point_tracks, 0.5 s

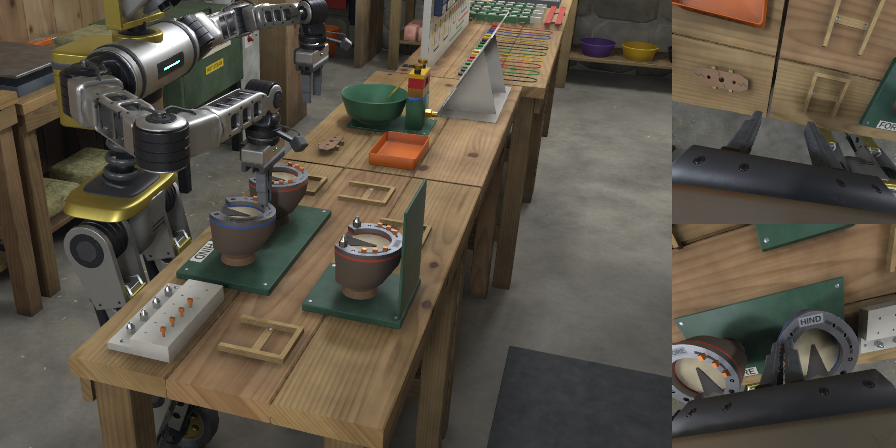R -144 -54 1567, -3 90 44, -31 42 -85, 5. L -61 -331 1991, -2 89 45, -34 42 -85, 60. Base. Camera 1653, 2 -90 -44
0: (262.4, 139.9, 1.513)
1: (265.6, 193.8, 1.577)
2: (260.8, 198.6, 1.556)
10: (311.4, 46.5, 1.937)
11: (305.3, 97.6, 1.957)
12: (316.6, 89.1, 2.024)
base: (0.000, 0.000, 0.000)

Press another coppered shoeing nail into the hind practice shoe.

0: (262.2, 138.6, 1.513)
1: (267.1, 191.5, 1.582)
2: (259.9, 198.6, 1.550)
10: (311.4, 46.5, 1.937)
11: (305.3, 97.6, 1.957)
12: (316.6, 89.1, 2.025)
